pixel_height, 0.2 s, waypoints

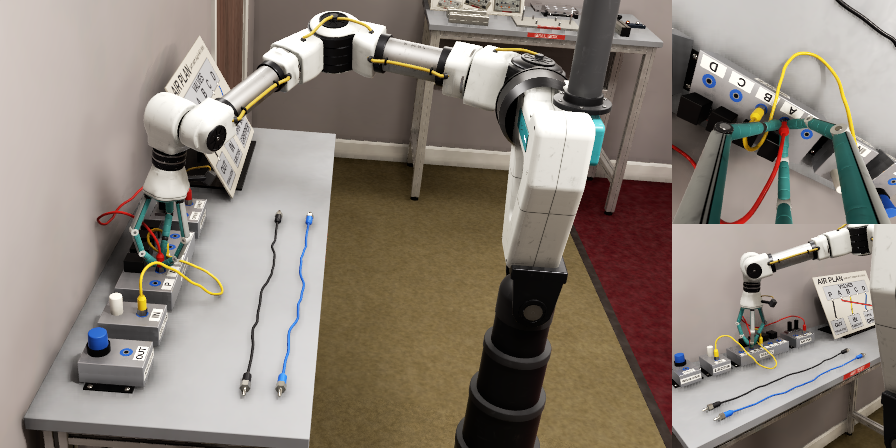R -276 826 1343, -10 99 1, -3 0 -100, 9, tips 0 -11 198, 10 6 198, -9 5 199. Base. Camera 894, 3 47 88, 100 -7 0

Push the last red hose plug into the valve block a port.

R159259069500500500517t500488502i510505501m490506501
